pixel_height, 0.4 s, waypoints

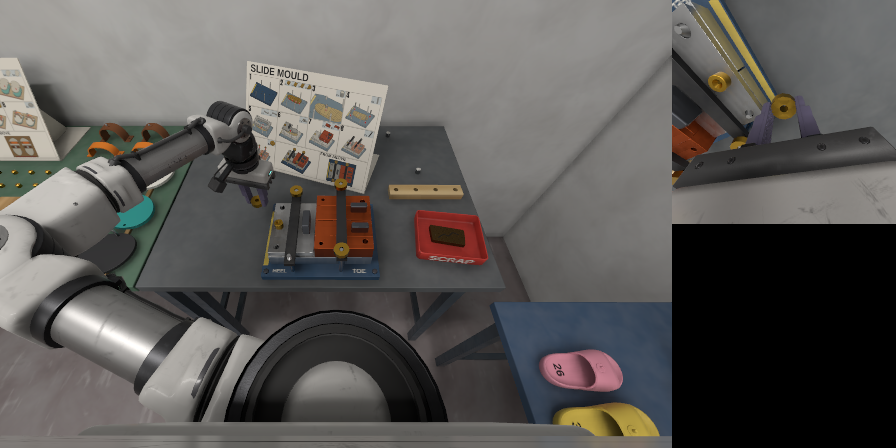R -203 524 453, -1 100 1, -97 -2 23, 31. Base. Head 0 54. Camera 604, 0 81 58, 100 0 0

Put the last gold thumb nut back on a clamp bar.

R266212116501396499470 E499500
